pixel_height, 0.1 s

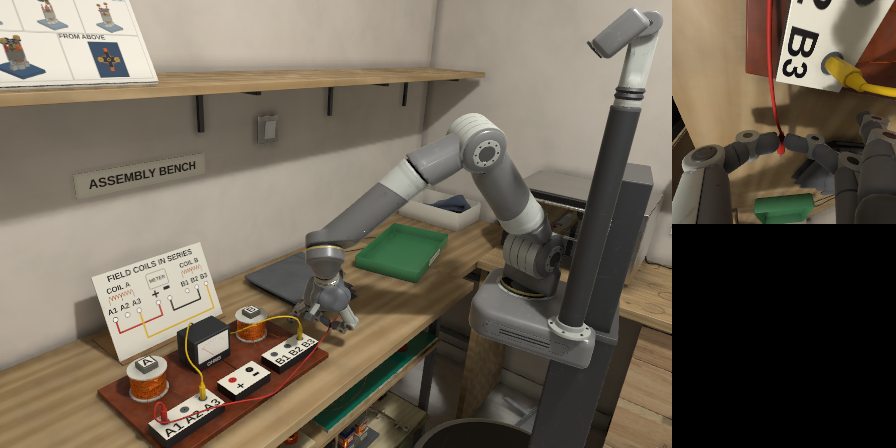R 20 701 1088, 8 93 35, -87 -10 48, 4, tips 0 -18 158, 30 102 173, 0 10 161, -30 103 173. Base. Camera 743, 2 36 93, 100 -5 0

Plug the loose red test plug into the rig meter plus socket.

R329324042500500500496t500508496i500495501m500488493r500495502 B500500500
